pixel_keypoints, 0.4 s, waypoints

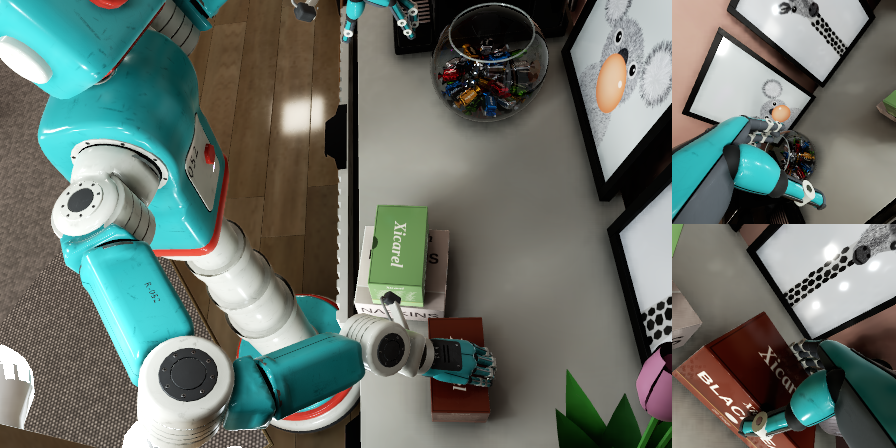R 155 179 700, 26 47 84, 96 -12 -24, 63, tips 12 -10 79, 14 71 80, 2 68 83, -8 68 80, -18 66 69. L 51 -227 657, 16 48 86, -99 4 16, 63, tips 10 8 81, 14 -69 82, 3 -70 83, -8 -70 80, -19 -69 68. Camera 775, -16 -48 -86

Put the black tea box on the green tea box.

R612645431590695440653689442t499502501i500499500m500497500r500497501l500500501 L530109500507221500576211500
